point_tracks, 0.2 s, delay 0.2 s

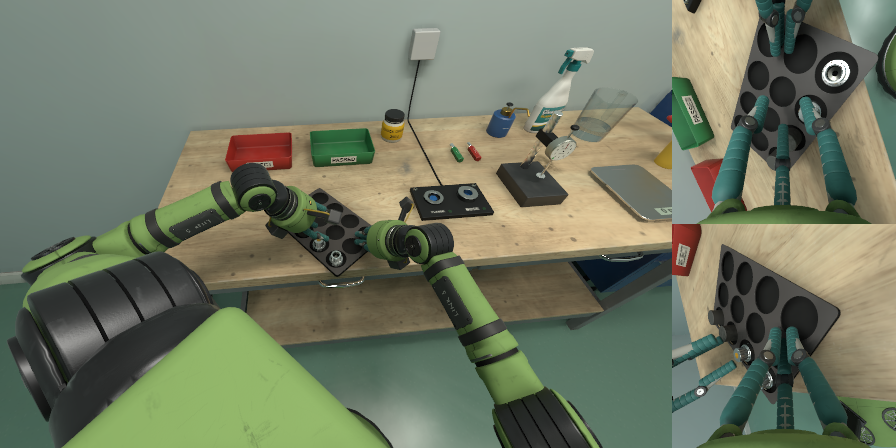R 61 35 688, -43 1 90, 90 3 43, 8. L -31 6 658, 46 29 84, 15 90 -40, 42. Camera 1467, 0 -65 -76
0: (389.3, 239.2, 0.579)
1: (354.8, 237.1, 0.682)
2: (364.7, 237.2, 0.694)
10: (291.4, 208.6, 0.557)
11: (323.5, 237.9, 0.645)
12: (320.0, 213.9, 0.670)

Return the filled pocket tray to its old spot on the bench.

0: (389.6, 238.6, 0.579)
1: (352.4, 237.2, 0.678)
2: (367.8, 237.7, 0.696)
10: (313.3, 173.8, 0.600)
11: (338.5, 214.7, 0.682)
12: (329.3, 181.0, 0.727)
